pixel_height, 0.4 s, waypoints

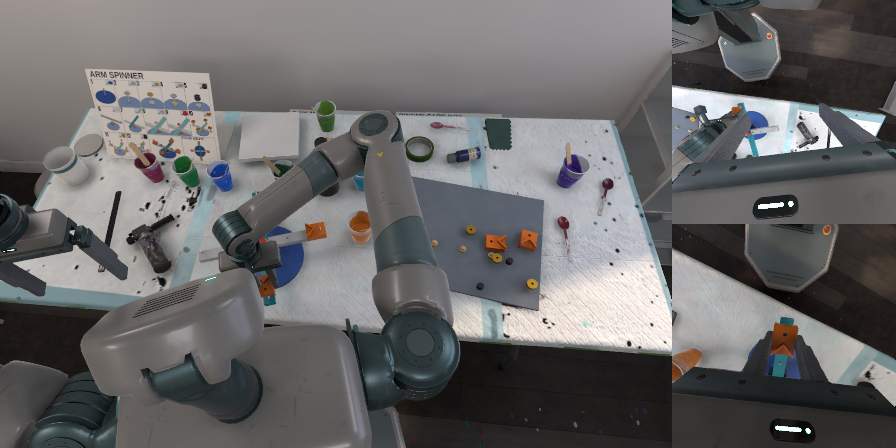R -244 952 401, 1 100 0, -98 1 -20, 41. L -474 614 277, 0 100 0, -98 0 -18, 128. Base. Camera 1098, -6 86 51, 100 7 0

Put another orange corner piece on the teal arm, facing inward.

R263285137500500500460 L079278484500500500500 B500500500
